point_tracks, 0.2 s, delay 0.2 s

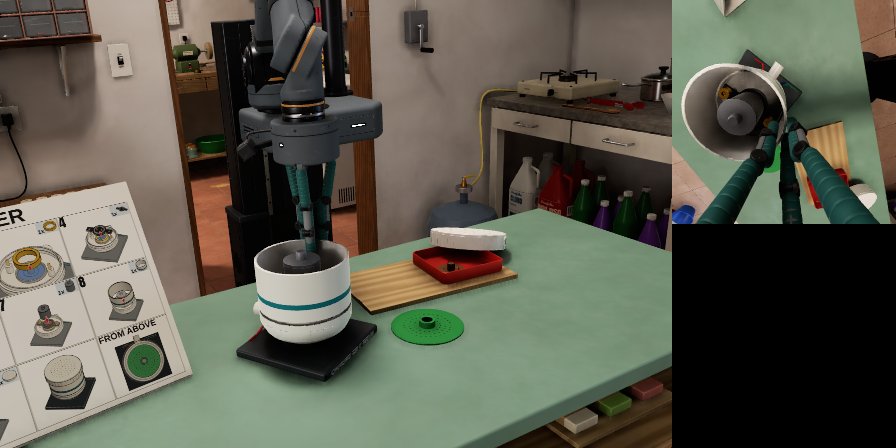R -36 31 995, 6 94 33, -75 -18 64, 17. Camera 499, -6 -94 -33
0: (306.8, 168.8, 0.955)
1: (320.7, 244.8, 0.983)
2: (303.9, 240.2, 1.007)

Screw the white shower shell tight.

0: (305.8, 156.6, 0.950)
1: (319.9, 233.4, 0.978)
2: (303.0, 229.1, 1.001)
